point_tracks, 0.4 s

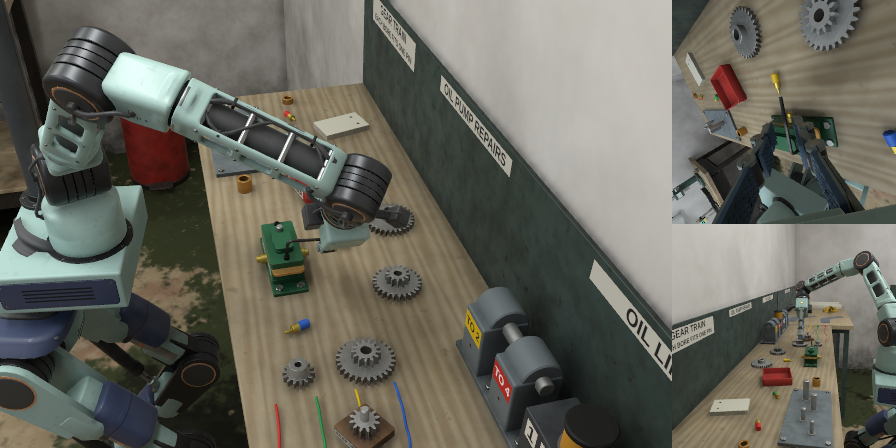R -20 15 1155, -17 21 96, 17 97 -18, 26. Base. Camera 814, 0 -80 -60
0: (335.4, 215.9, 1.040)
1: (320.2, 218.5, 1.160)
2: (324.9, 246.3, 1.151)
base: (0.000, 0.000, 0.000)

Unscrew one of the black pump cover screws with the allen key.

0: (314.6, 179.9, 1.064)
1: (303.6, 216.5, 1.172)
2: (309.1, 239.4, 1.146)
